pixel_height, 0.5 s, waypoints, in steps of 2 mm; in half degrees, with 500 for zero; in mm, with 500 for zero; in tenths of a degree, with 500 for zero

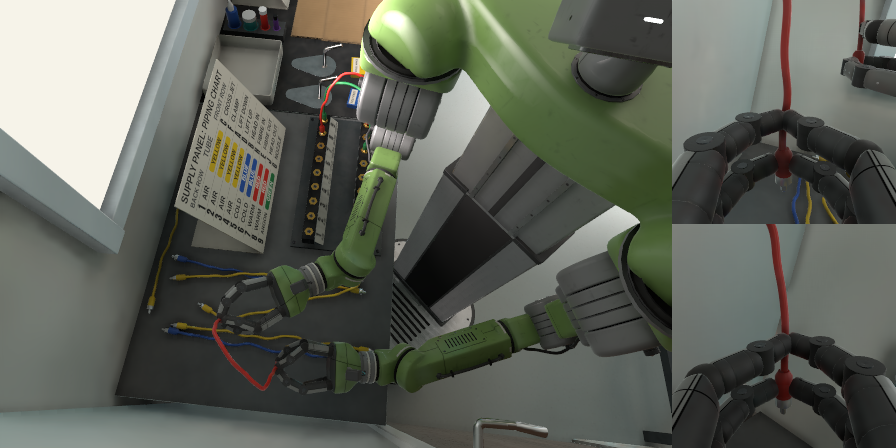R -168 718 124, -88 -16 -45, -39 -30 87, 0, tips 19 -1 144, 18 8 148, -18 10 145, -18 -12 145. L -78 820 49, -99 -15 -1, 2 -21 98, 0, tips 18 4 146, 18 -6 147, -18 -11 145, -18 11 145. Base. Camera 1776, 3 92 39, 100 -3 0

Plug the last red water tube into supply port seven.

R225316529500500500501t499529478i500452458m500457466r500543467 L281366478500500500501t500465473i500546460m500544467r500457468 B481505451
